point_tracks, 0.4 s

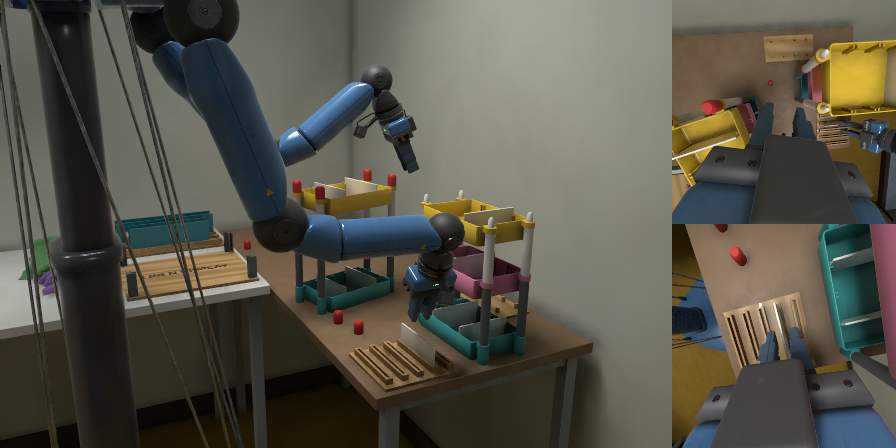R 178 189 1282, -13 78 61, 94 -10 33, 20. L 183 -144 1482, 39 87 31, 17 26 -95, 30. Base. Camera 636, -1 -96 -27
0: (431.3, 270.6, 1.208)
1: (410.0, 313.0, 1.275)
2: (426.8, 310.2, 1.288)
10: (391.4, 119.9, 1.446)
11: (412.0, 166.3, 1.459)
12: (406.1, 163.0, 1.506)
base: (0.000, 0.000, 0.000)

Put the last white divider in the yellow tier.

0: (431.4, 278.7, 1.209)
1: (409.1, 321.1, 1.274)
2: (425.3, 317.7, 1.290)
10: (391.3, 119.9, 1.446)
11: (411.9, 166.3, 1.459)
12: (406.0, 163.0, 1.506)
